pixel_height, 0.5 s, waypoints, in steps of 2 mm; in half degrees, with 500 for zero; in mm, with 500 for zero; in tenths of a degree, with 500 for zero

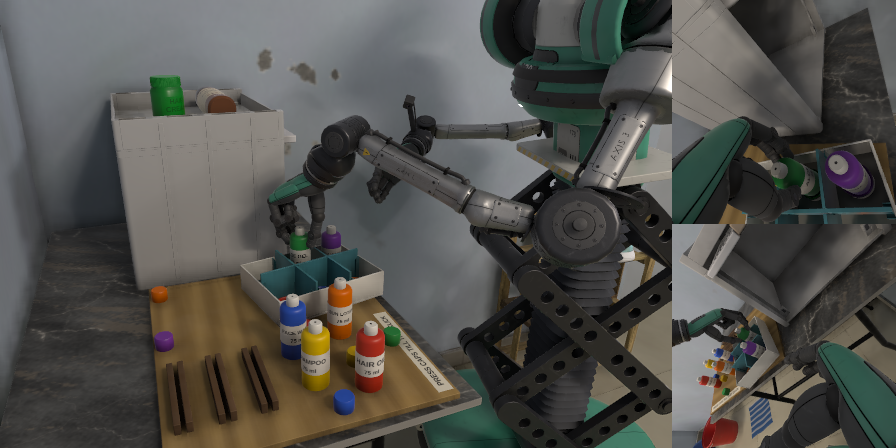R 140 312 1055, 12 20 -97, -93 37 -4, 96, tips 15 -12 123, 21 106 124, 4 106 125, -13 107 122, -28 104 102. L -58 349 818, 1 100 1, 81 0 -58, 28, tips 15 -26 124, 24 -69 125, 6 -69 125, -10 -43 56, -22 -42 51. Base. Camera 1146, 0 37 93, 100 -1 0

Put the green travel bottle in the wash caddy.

R399179417t500500500 L300244392500500500502t500501500i500498500m500498500r500500500l501501501 B500500500
